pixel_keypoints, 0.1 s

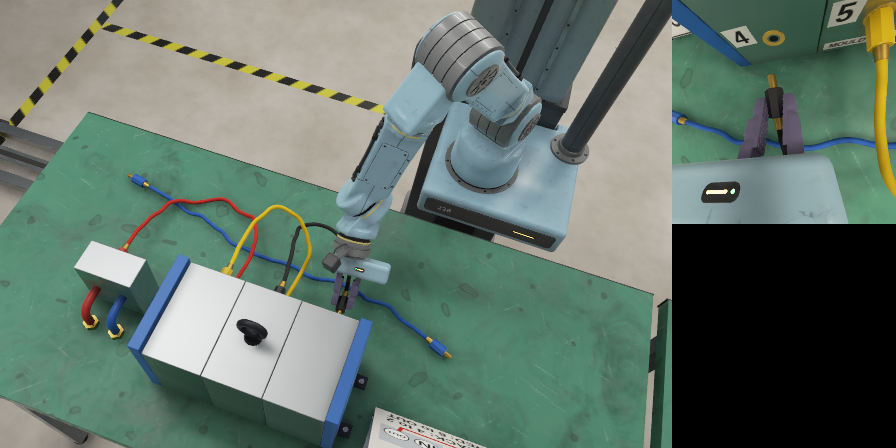R 5 139 1101, -24 96 18, -96 -26 11, 17. Base. Camera 1069, 6 -52 -85

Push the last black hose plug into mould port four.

R514531492501625493491620491 B500500500
